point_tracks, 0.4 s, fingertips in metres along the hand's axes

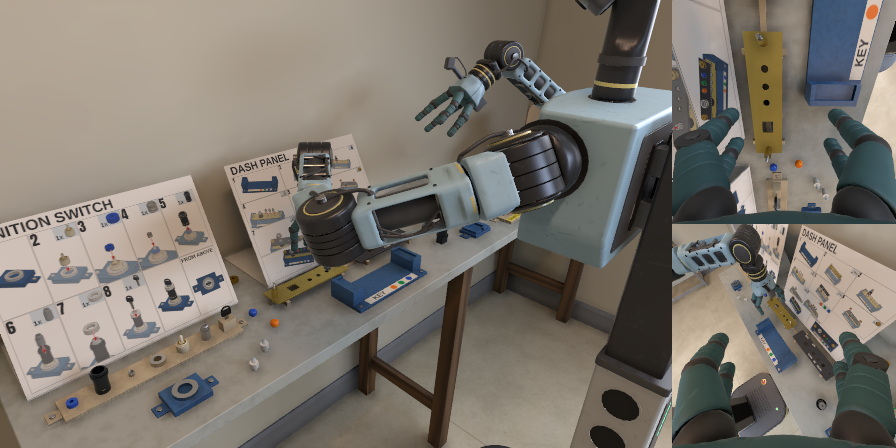R 232 -234 1122, -71 71 4, -21 -26 94, 112, tips 19 -66 131, 19 66 131, -19 66 131, -19 -66 131. L -44 63 1082, 0 90 43, 69 31 -65, 93, tips 19 54 131, 19 -55 131, -19 -55 131, -19 55 131. Base. Camera 1454, 1 -90 -44
0: (471.3, 85.7, 1.117)
1: (446.5, 124.5, 1.060)
2: (423.6, 120.9, 1.184)
3 thumb: (0.019, -0.066, 0.131)
4 index: (0.019, 0.066, 0.131)
5 middle: (-0.019, 0.066, 0.131)
6 ring: (-0.019, -0.066, 0.131)
10: (314.6, 202.0, 1.029)
11: (332.8, 260.2, 1.045)
12: (299.4, 242.5, 1.118)
13 thumb: (0.019, 0.054, 0.131)
14 index: (0.019, -0.055, 0.131)
15 middle: (-0.019, -0.055, 0.131)
16 ring: (-0.019, 0.055, 0.131)
base: (0.000, 0.000, 0.000)

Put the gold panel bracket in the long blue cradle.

0: (471.0, 85.8, 1.118)
1: (446.2, 124.6, 1.061)
2: (423.4, 121.0, 1.185)
10: (304.9, 207.1, 1.059)
11: (318.8, 261.6, 1.082)
12: (293.9, 247.9, 1.140)
13 thumb: (0.019, 0.043, 0.131)
14 index: (0.019, -0.043, 0.132)
15 middle: (-0.019, -0.042, 0.131)
16 ring: (-0.019, 0.041, 0.131)
